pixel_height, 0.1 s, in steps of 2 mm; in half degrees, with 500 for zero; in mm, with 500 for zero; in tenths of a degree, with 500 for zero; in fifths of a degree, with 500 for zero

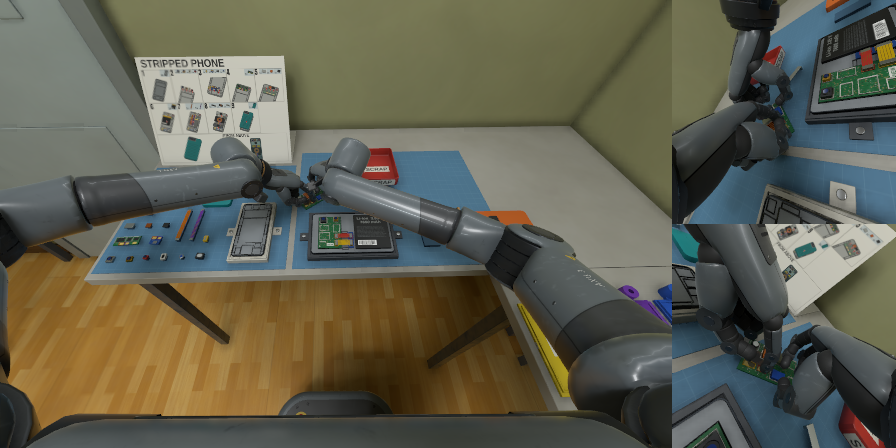R -40 523 524, -2 100 3, -47 -3 88, 4, tips 18 32 107, 25 61 109, 6 44 75, -13 40 66. L -122 524 477, -2 100 -2, -77 -3 -64, 0, tips 35 -77 95, 30 -111 120, 6 -40 65, -13 -38 59. Base. Head 0 52. Camera 1339, 0 78 62, 100 0 0

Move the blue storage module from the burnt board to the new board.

R321194405500500500499t500500500i500500500m500500500r500500500 L290209403497500503500t500500500i499510503m500500501r500500500 B500500500 E500499
